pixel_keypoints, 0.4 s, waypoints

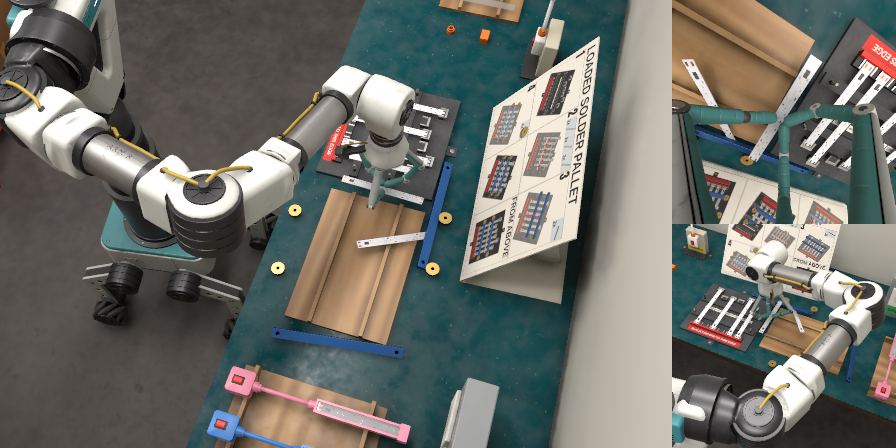R 97 -65 1407, 4 46 89, 33 -84 42, 7, tips 0 -17 167, 6 3 168, -5 3 168. Base. Camera 1253, -4 -46 -89

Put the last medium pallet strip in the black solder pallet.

R551323540549381538551369536t500503499i496498498m504498498 B500500500
